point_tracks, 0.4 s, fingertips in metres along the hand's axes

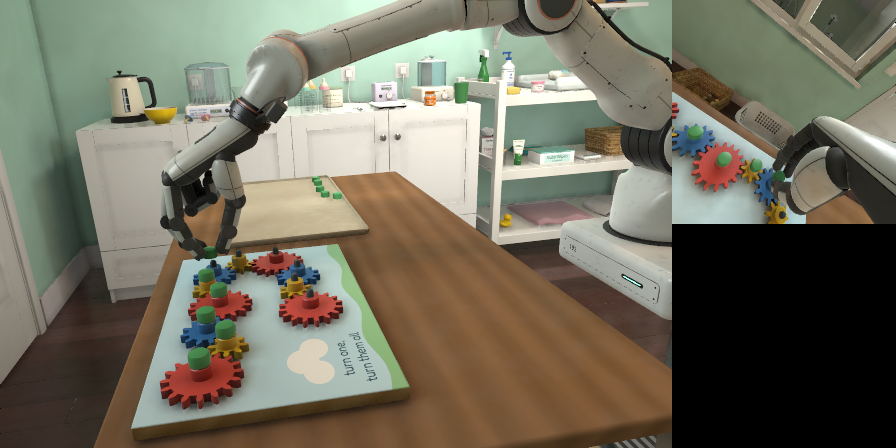R -196 31 787, 5 95 31, -99 9 -12, 13, tips 22 49 176, 34 83 178, 9 84 177, -14 61 79, -31 60 72. Base. Camera 348, -5 -95 -31
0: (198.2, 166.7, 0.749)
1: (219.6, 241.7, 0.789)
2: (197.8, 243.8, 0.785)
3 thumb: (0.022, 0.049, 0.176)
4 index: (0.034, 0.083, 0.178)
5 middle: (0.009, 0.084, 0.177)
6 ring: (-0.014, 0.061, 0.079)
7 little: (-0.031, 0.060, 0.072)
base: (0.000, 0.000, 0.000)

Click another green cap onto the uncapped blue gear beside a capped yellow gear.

0: (198.9, 166.5, 0.752)
1: (216.0, 241.7, 0.790)
2: (202.7, 243.0, 0.788)
3 thumb: (0.022, 0.058, 0.174)
4 index: (0.033, 0.078, 0.176)
5 middle: (0.009, 0.079, 0.176)
6 ring: (-0.015, 0.061, 0.079)
7 little: (-0.030, 0.060, 0.073)
